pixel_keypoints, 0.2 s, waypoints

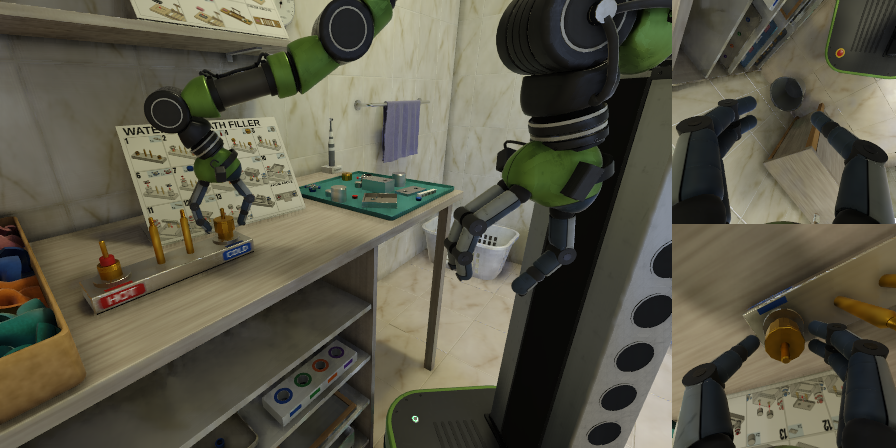R -239 -7 686, -1 94 33, -89 14 -44, 54, tips 0 -36 145, 12 34 146, -12 35 147. L 173 53 352, -35 88 33, 94 31 17, 60, tips 0 39 145, 12 -38 146, -12 -38 146. Base. Camera 314, -2 -93 -36

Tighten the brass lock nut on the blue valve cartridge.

R380410504394485532382504470t500500500i500499500m500500500 L718418501687585502622553500t500500500i500499500m500499500 B500500500
